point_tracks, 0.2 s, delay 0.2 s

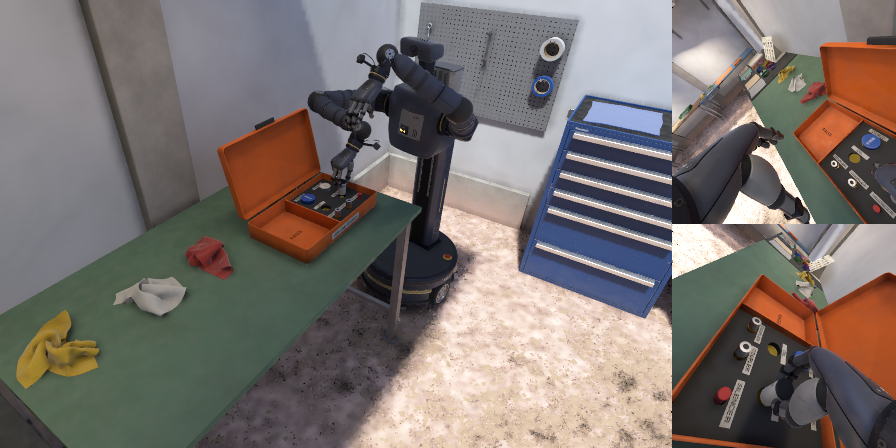R 28 -168 1805, -5 82 57, -74 35 -58, 24, tips 14 28 124, 23 67 126, 6 68 125, -10 43 56, -22 42 51. L 82 -354 1513, -1 81 58, 71 -40 57, 96, tips 15 12 123, 21 -106 124, 4 -106 125, -13 -107 122, -28 -104 102. Base. Camera 1803, 1 -82 -58
0: (343.6, 154.7, 1.736)
1: (345.8, 180.0, 1.817)
2: (337.9, 183.2, 1.792)
3: (0.014, 0.028, 0.124)
4: (0.023, 0.067, 0.126)
5: (0.006, 0.068, 0.125)
6: (-0.010, 0.043, 0.056)
7: (-0.022, 0.042, 0.051)
10: (360.5, 83.7, 1.443)
11: (370.4, 114.3, 1.546)
12: (347.2, 123.5, 1.480)
13: (0.015, 0.012, 0.123)
14: (0.021, -0.106, 0.124)
15: (0.004, -0.106, 0.125)
16: (-0.013, -0.107, 0.122)
17: (-0.028, -0.104, 0.102)
base: (0.000, 0.000, 0.000)

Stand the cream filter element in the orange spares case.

0: (343.8, 155.6, 1.738)
1: (344.6, 181.4, 1.814)
2: (339.4, 183.5, 1.797)
3: (0.015, 0.040, 0.121)
4: (0.023, 0.061, 0.124)
5: (0.006, 0.062, 0.123)
6: (-0.011, 0.043, 0.055)
7: (-0.021, 0.042, 0.051)
10: (360.5, 83.6, 1.443)
11: (370.5, 114.3, 1.546)
12: (347.2, 123.5, 1.480)
base: (0.000, 0.000, -0.001)
